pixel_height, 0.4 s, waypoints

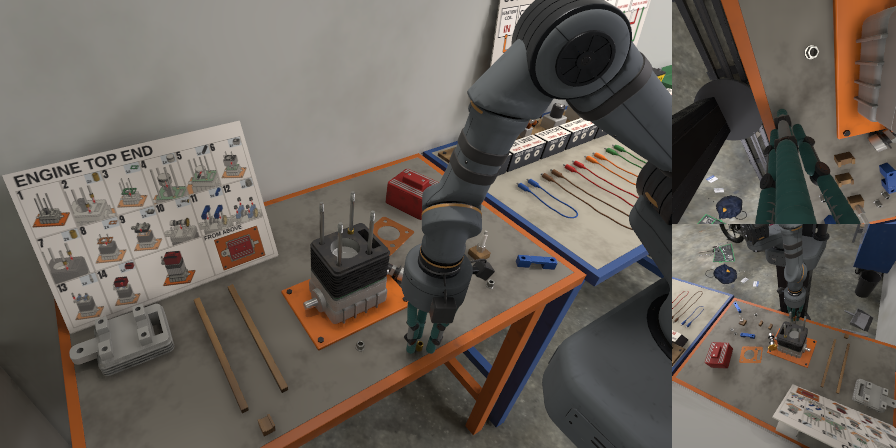R 164 661 459, 0 100 0, -87 0 49, 25. Base. Camera 684, 1 65 76, 100 -2 0

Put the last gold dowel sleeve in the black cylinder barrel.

R419340024500500500475 B500501500
